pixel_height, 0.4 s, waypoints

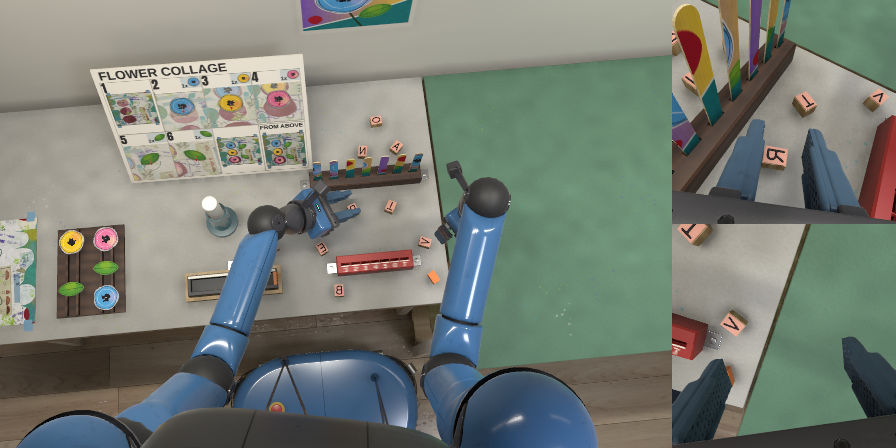R 262 1262 319, -1 100 6, 81 -3 58, 94. L 29 1297 368, 72 60 35, 44 0 -90, 34. Base. Camera 1383, 0 97 24, 100 0 0

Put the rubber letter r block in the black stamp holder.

R460222121 L352207033501501500500
